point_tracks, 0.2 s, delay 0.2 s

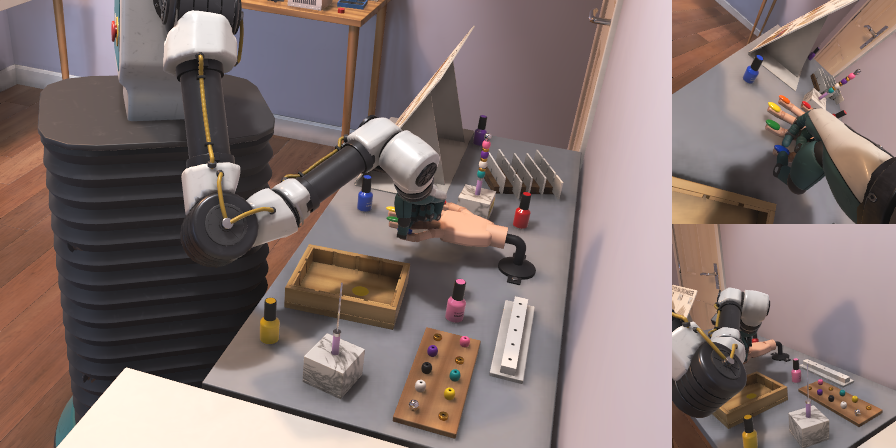R 127 17 1394, -6 85 52, 36 -47 81, 1, tips 18 34 106, 19 57 108, 6 44 65, -10 42 57, -22 41 52. Camera 761, 7 -86 -50
0: (413.7, 173.1, 1.332)
1: (404.5, 235.4, 1.386)
2: (407.9, 229.6, 1.403)
3: (0.018, 0.034, 0.106)
4: (0.019, 0.057, 0.108)
5: (0.006, 0.044, 0.065)
6: (-0.010, 0.042, 0.057)
7: (-0.022, 0.041, 0.052)

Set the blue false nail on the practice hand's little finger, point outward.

0: (413.6, 173.1, 1.332)
1: (404.2, 235.7, 1.385)
2: (407.9, 229.4, 1.404)
3: (0.018, 0.032, 0.107)
4: (0.019, 0.059, 0.108)
5: (0.006, 0.045, 0.065)
6: (-0.010, 0.043, 0.057)
7: (-0.021, 0.041, 0.052)
